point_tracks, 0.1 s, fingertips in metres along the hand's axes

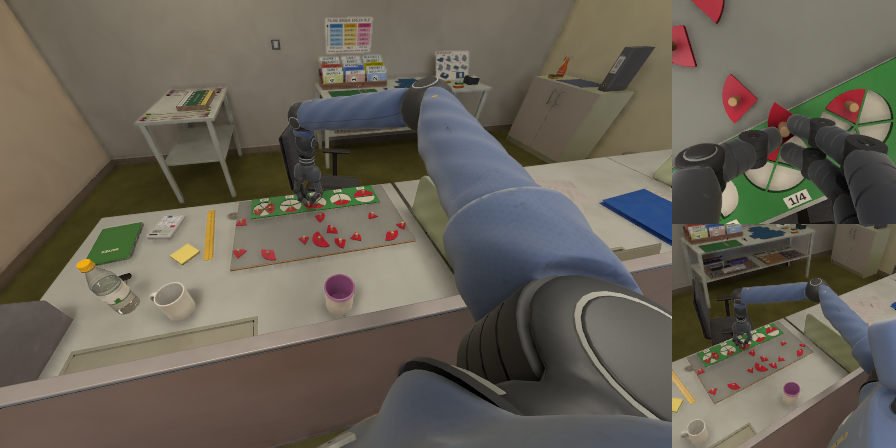R -119 -108 1084, -3 75 66, -95 -23 22, 1, tips 0 -13 176, 15 12 179, -15 7 177. Base. Head -34 42. Camera 725, 0 -74 -67
0: (306.6, 174.4, 1.005)
1: (310.1, 198.9, 1.082)
2: (305.8, 197.9, 1.086)
3 thumb: (0.000, -0.013, 0.176)
4 index: (0.015, 0.012, 0.179)
5 middle: (-0.015, 0.007, 0.177)
base: (0.000, 0.000, 0.000)
head: (-0.586, 0.728)

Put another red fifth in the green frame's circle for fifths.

0: (297.8, 171.6, 1.021)
1: (302.0, 195.8, 1.100)
2: (297.7, 195.1, 1.103)
3 thumb: (0.000, -0.010, 0.175)
4 index: (0.015, 0.006, 0.177)
head: (-0.583, 0.727)
